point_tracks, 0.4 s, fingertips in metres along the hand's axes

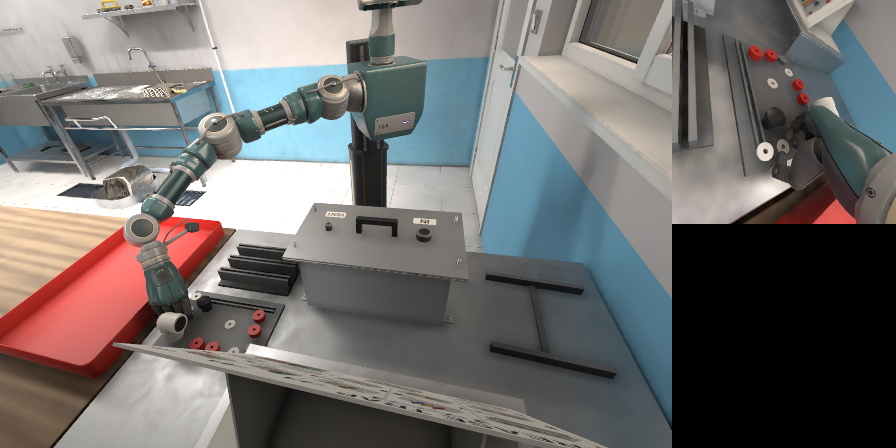R -359 215 757, 8 82 57, 56 43 -70, 9, tips 17 29 107, 18 63 108, 6 44 74, -10 40 66, -21 39 60. Base. Camera 587, -9 -81 -58
0: (168.6, 275.7, 0.688)
1: (186.0, 307.6, 0.767)
2: (188.8, 315.2, 0.746)
3 thumb: (0.017, 0.029, 0.107)
4 index: (0.018, 0.063, 0.108)
5 middle: (0.006, 0.044, 0.074)
6 ring: (-0.010, 0.040, 0.066)
7 little: (-0.021, 0.039, 0.060)
base: (0.000, 0.000, 0.000)

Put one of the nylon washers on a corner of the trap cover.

0: (168.8, 276.2, 0.689)
1: (186.6, 309.1, 0.764)
2: (188.5, 314.4, 0.750)
3 thumb: (0.018, 0.032, 0.105)
4 index: (0.019, 0.060, 0.106)
5 middle: (0.006, 0.044, 0.070)
6 ring: (-0.010, 0.040, 0.062)
7 little: (-0.020, 0.039, 0.057)
